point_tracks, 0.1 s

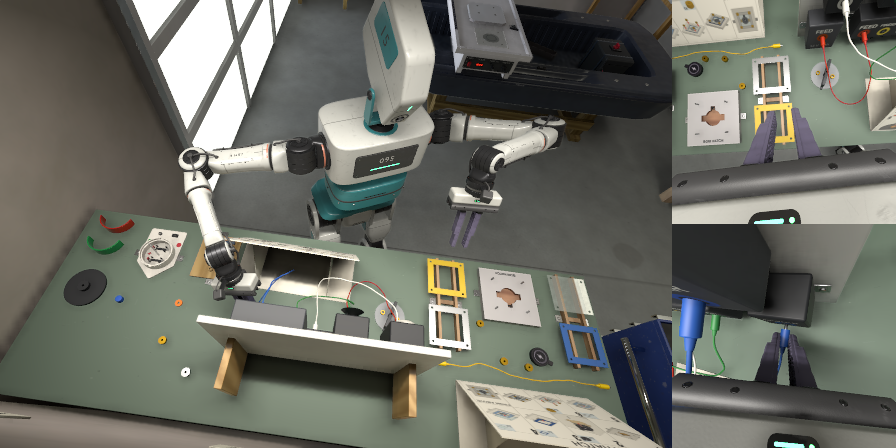R -259 283 1035, 20 78 60, -96 4 27, 13. L 364 53 978, -8 84 54, -100 -8 -2, 25. Base. Camera 1112, 6 -53 -85
0: (237.9, 288.2, 0.963)
1: (257.0, 313.7, 1.030)
2: (247.5, 313.3, 1.039)
10: (470.4, 205.8, 0.914)
11: (450.6, 240.3, 0.978)
12: (465.6, 241.6, 0.979)
base: (0.000, 0.000, 0.000)

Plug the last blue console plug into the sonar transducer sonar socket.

0: (237.2, 290.7, 0.958)
1: (254.5, 316.2, 1.027)
2: (248.8, 315.9, 1.032)
10: (470.4, 205.8, 0.914)
11: (450.6, 240.4, 0.978)
12: (465.5, 241.6, 0.979)
